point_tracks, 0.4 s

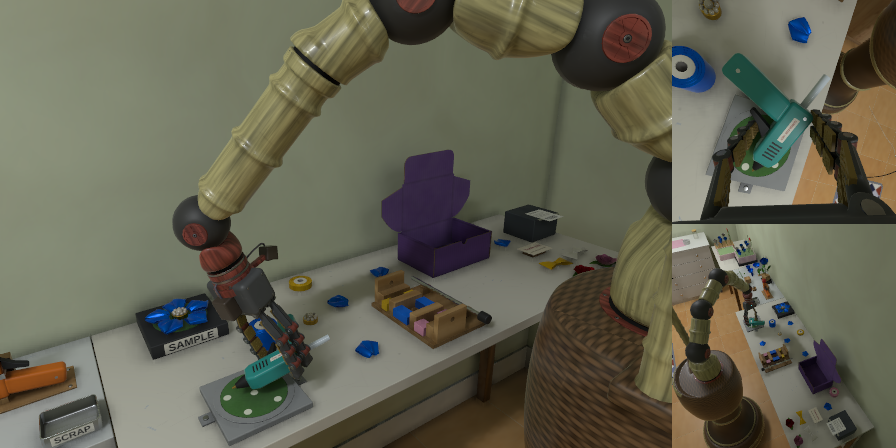R -96 229 792, 36 83 42, 78 -3 -62, 80. Base. Camera 564, -3 -94 -35
0: (248.3, 303.3, 0.742)
1: (259.3, 352.5, 0.823)
2: (300.6, 361.1, 0.761)
base: (0.000, 0.000, 0.000)

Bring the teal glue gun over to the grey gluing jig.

0: (242.5, 305.8, 0.749)
1: (256.0, 354.2, 0.827)
2: (292.4, 362.2, 0.772)
